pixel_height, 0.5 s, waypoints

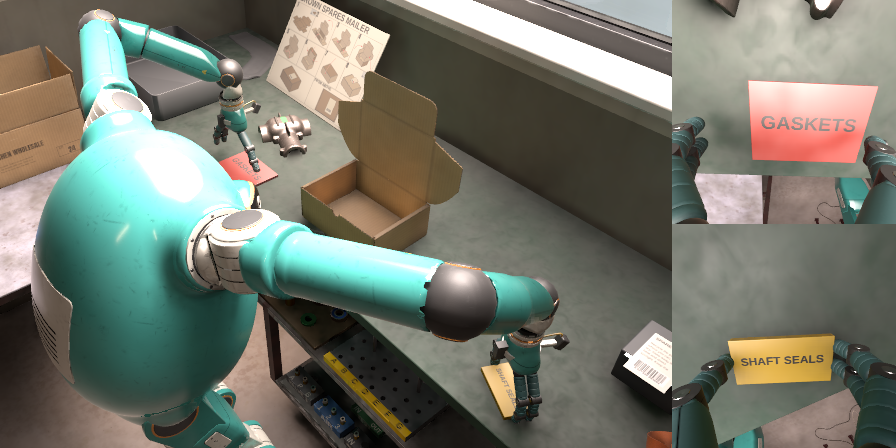R 315 967 686, 1 100 0, 20 0 -98, 105, tips 0 -63 145, 12 59 146, -12 59 146. L -261 945 1405, 0 100 -1, 63 -1 -78, 126, tips 0 92 134, 12 -88 137, -12 -88 137. Base. Camera 982, 0 64 76, 100 0 0

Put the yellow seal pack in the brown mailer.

R507388012501500501485t500512502i500489501m500487501 L243159038500500501500t500503498i500494497m500494497 B500500500
